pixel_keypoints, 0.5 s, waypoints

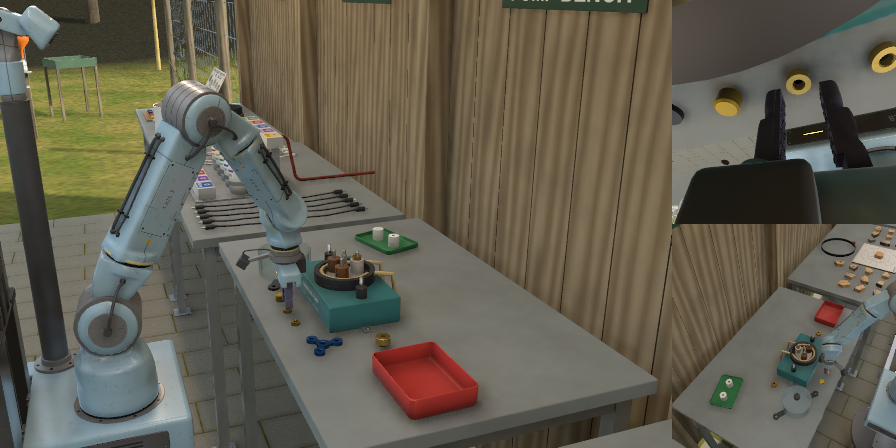R -109 160 1524, 1 95 32, 22 31 -93, 26. Base. Camera 671, -1 -95 -32

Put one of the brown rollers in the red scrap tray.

R473473487470545489479558485
